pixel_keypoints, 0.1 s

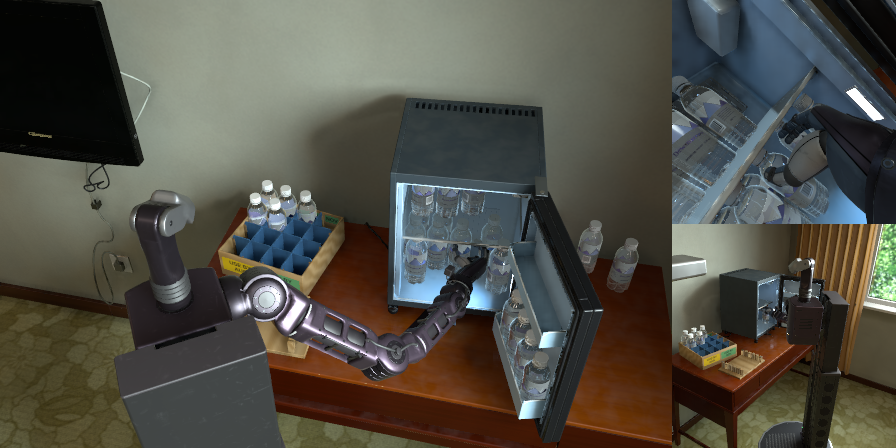R 337 57 1757, -17 -68 72, 99 -14 10, 42, tips 12 12 104, 19 66 105, 5 67 105, -8 34 56, -18 33 50. Base. Camera 1425, -3 -75 -66

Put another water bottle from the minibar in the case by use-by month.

R643566516617519516640515516t500500500i500500500m500500500r500500499l500500500 B500500500
